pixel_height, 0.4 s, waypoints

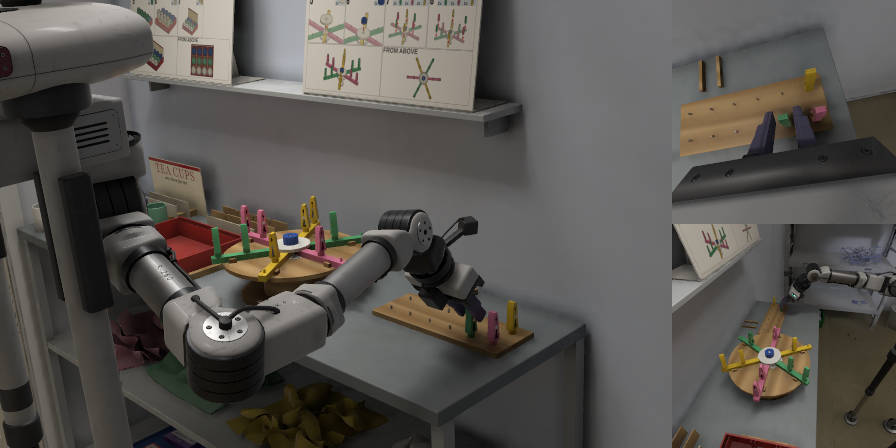R 175 585 1303, 47 78 43, 68 -1 -73, 26. Base. Camera 642, -2 31 95, 100 7 0

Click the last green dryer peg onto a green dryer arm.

R469310057500501500474 B500500500
